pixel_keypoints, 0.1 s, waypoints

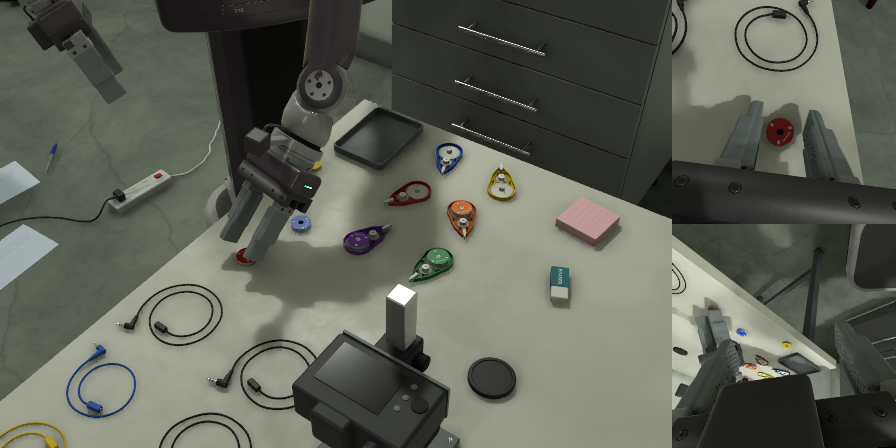R -302 -195 1109, 46 72 51, -26 -44 86, 94. L -119 23 1069, -49 86 16, -67 -48 57, 40. Camera 777, -4 -73 -69

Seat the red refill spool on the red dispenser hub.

R220168500277302500275265500 L453413507395515505423549505
